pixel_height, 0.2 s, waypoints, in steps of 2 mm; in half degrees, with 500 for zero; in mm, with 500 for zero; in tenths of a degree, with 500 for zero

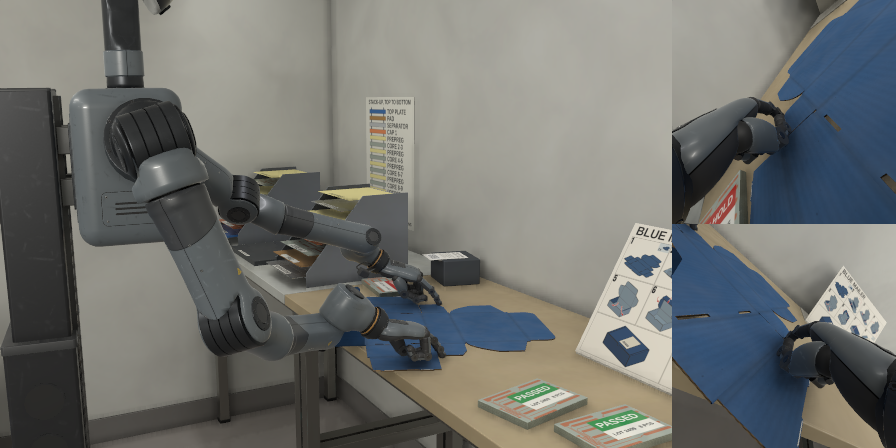R 158 554 1388, 30 95 5, 90 -31 29, 0, tips 35 77 94, 29 110 120, 6 41 65, -13 37 59. L 195 544 1794, 24 96 14, -97 24 5, 0, tips 35 -77 94, 30 -110 121, 6 -41 65, -13 -37 59. Base. Camera 1344, 0 18 98, 100 2 0

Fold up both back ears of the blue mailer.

R417369393499500501500t500500500i499495502m500500500r500500501 L409300406500494501500t500500500i500503501m500500500r500500501 B500500500
